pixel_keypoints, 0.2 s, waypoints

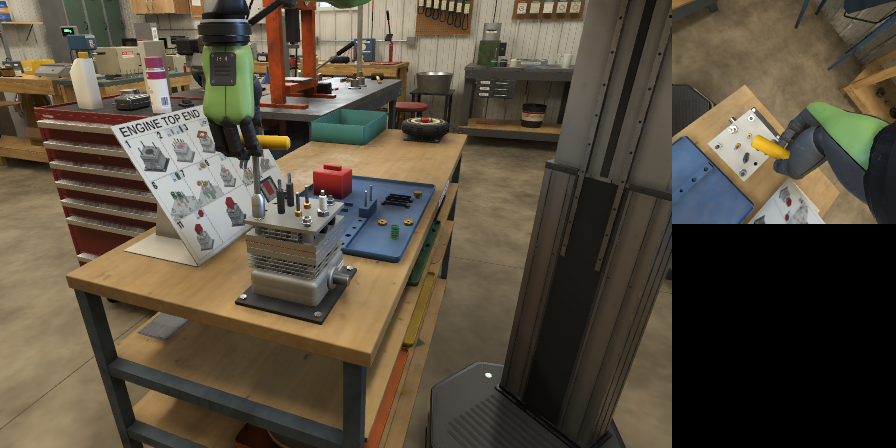R -119 -122 619, 8 48 87, -8 87 -48, 15, tips 14 31 124, 21 61 125, 4 61 125, -13 62 122. Base. Camera 1240, -1 -91 -42

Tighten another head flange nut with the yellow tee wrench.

R395279499421367493418383505t502509498i500496499m500496498r500497499 B500500500
